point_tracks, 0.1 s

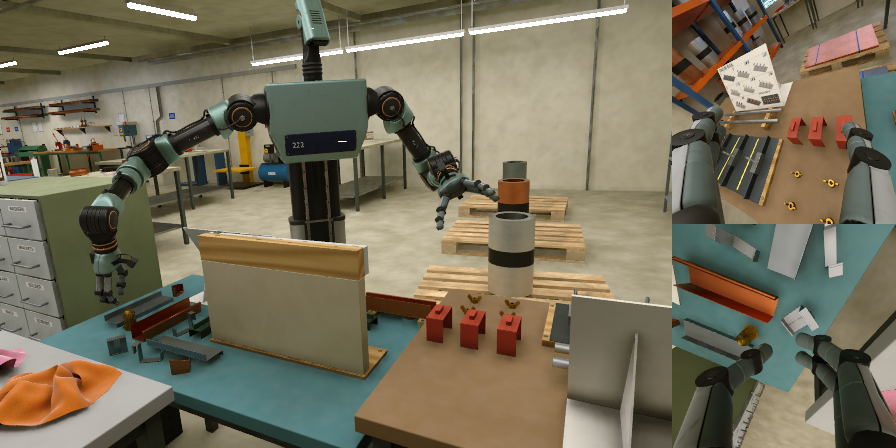R -612 197 1255, -4 89 45, -11 45 -89, 25, tips 0 -21 145, 12 21 147, -12 20 147. L 326 -36 1132, 6 59 -81, -80 51 31, 126, tips 0 75 145, 12 -74 147, -12 -74 147. Base. Camera 614, -6 -97 -23
0: (106.8, 256.9, 1.201)
1: (119.4, 289.1, 1.275)
2: (110.7, 298.6, 1.235)
3: (0.000, -0.021, 0.145)
4: (0.012, 0.021, 0.147)
5: (-0.012, 0.020, 0.147)
10: (451.6, 184.0, 1.229)
11: (439.3, 223.6, 1.155)
12: (491.1, 193.3, 1.110)
13: (0.000, 0.075, 0.145)
14: (0.012, -0.074, 0.147)
15: (-0.012, -0.074, 0.147)
base: (0.000, 0.000, 0.000)

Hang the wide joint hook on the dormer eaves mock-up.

0: (105.8, 260.0, 1.211)
1: (121.5, 292.9, 1.282)
2: (108.4, 301.3, 1.245)
4: (0.012, 0.021, 0.146)
10: (451.6, 184.0, 1.229)
11: (439.3, 223.6, 1.155)
12: (491.1, 193.4, 1.110)
